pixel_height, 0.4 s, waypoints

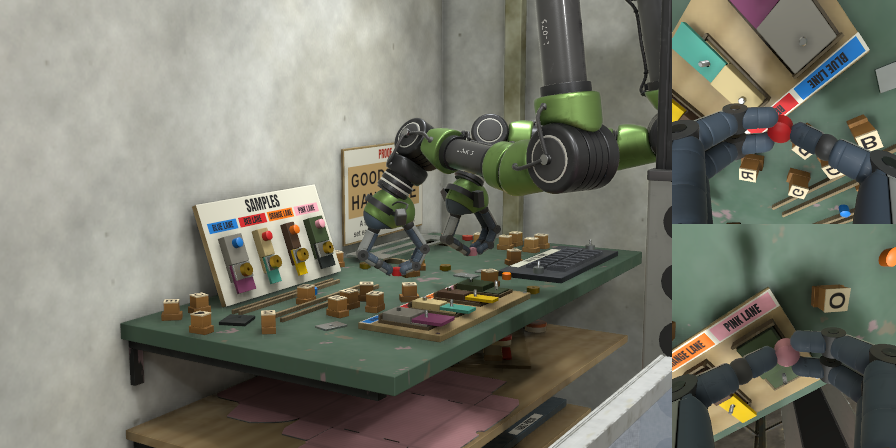R 263 358 1859, 10 99 7, 86 -12 50, 9, tips 0 -13 129, 12 14 131, -12 13 130. L 101 355 1669, 10 99 0, -99 10 -12, 9, tips 0 13 128, 12 -13 130, -12 -14 130. Base. Camera 435, 0 16 99, 100 1 0

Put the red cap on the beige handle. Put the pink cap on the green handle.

R472270053500508500491t500505497i500496498m500496498 L424285054501523497491t500496498i500504498m500505498 B500500500
